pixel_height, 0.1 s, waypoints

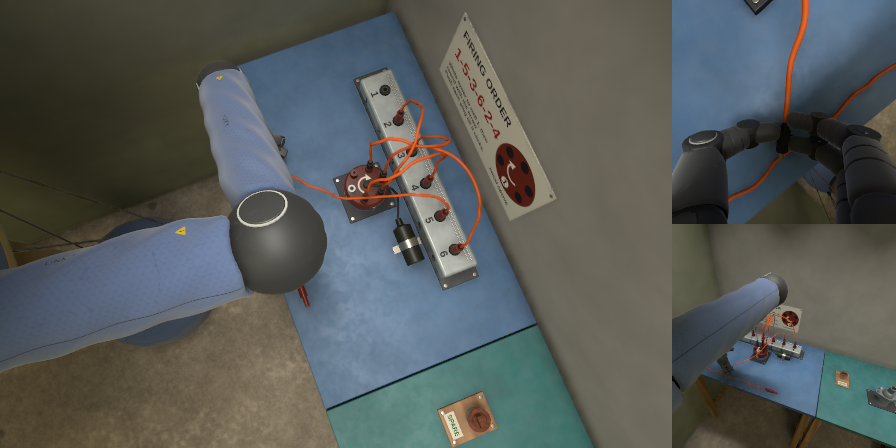R -160 1090 338, 19 97 -12, -39 -3 -92, 6, tips 0 -15 157, 15 12 160, -15 15 159. Base. Camera 1121, 0 98 18, 100 0 0

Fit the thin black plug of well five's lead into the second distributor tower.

R272167055501500500494t500519488i500483489m500483491 B500500500
